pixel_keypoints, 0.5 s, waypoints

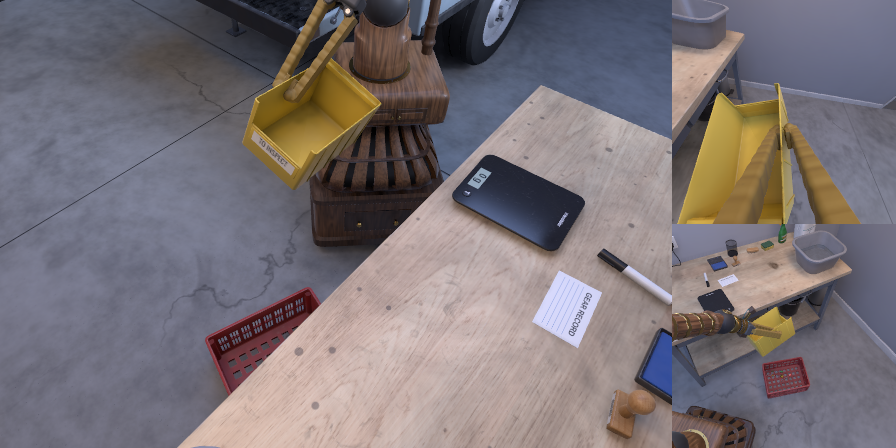R -94 -267 898, -57 80 21, -80 -60 10, 2. Camera 1587, 1 -63 -78

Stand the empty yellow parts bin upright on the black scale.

R568219413549321422542317425
